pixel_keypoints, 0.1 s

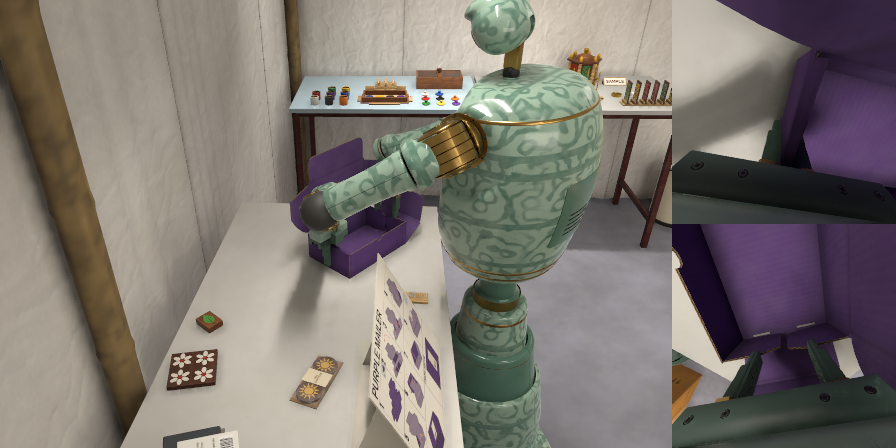R 159 -45 1805, 2 86 51, -72 -34 61, 63. L -19 106 1686, 2 86 51, 71 -38 60, 8. Base. Camera 982, -3 -86 -51

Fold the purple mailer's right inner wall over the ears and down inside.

R553411495561469497543458494 L492500501495550500490554503 B500500500
